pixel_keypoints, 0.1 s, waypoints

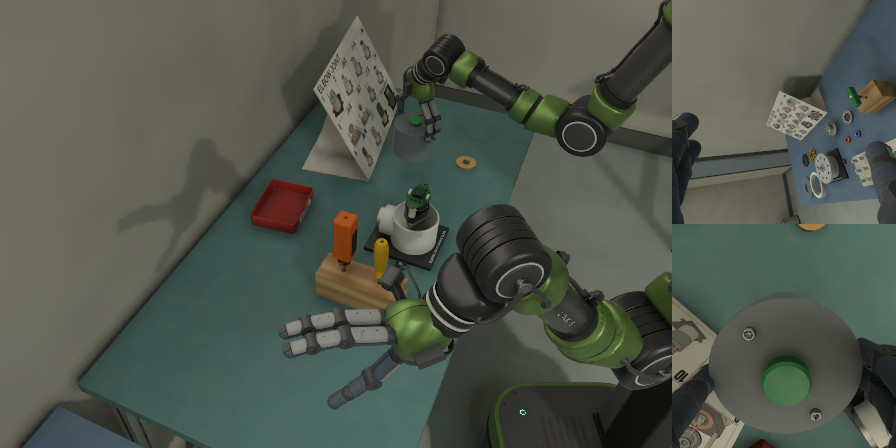R 203 -256 1551, 1 72 69, 58 56 -59, 102, tips 0 -59 145, 12 60 147, -12 60 147. L -18 161 659, -92 39 5, 30 62 72, 126, tips 0 75 145, 12 -74 147, -12 -74 147. Base. Camera 1888, 0 -72 -70

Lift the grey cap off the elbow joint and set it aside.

R579312534562355529588385537t500534499i500471500m500472500 L583657498502761499459671499 B500501500
